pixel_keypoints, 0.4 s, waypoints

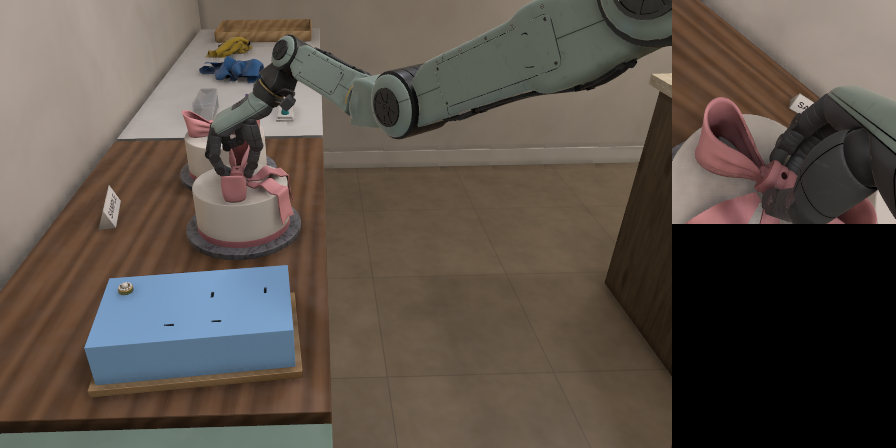R -208 -113 1207, -2 86 51, -100 1 -6, 25, tips 20 34 149, 31 78 150, 8 78 150, -13 51 67. Base. Camera 1523, -1 -86 -51

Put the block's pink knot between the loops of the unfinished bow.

R397337500412418500388418500t500498500i500501500m500501500r500499501 B500500500
